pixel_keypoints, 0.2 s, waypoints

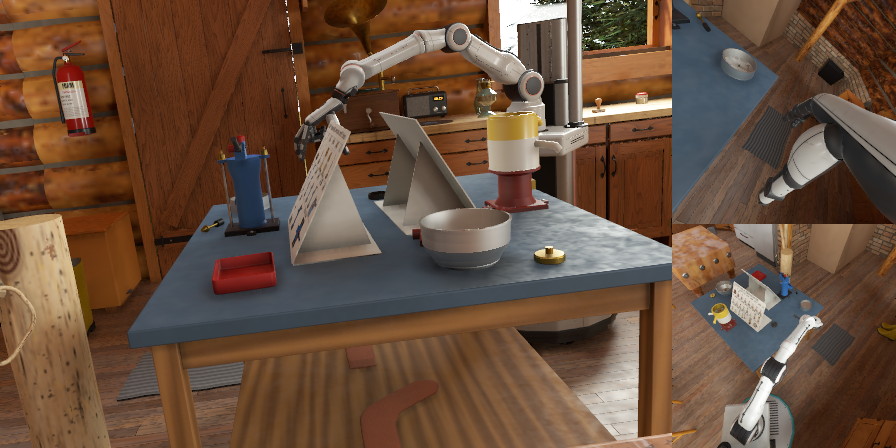R -44 -253 2102, 11 97 23, -99 12 -6, 136, tips 21 -13 176, 34 147 178, 9 146 178, -14 57 94, -30 56 84. Base. Camera 1097, -11 -97 -23

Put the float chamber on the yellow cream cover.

R483342500t500500500r500500500l500500500 B487470516
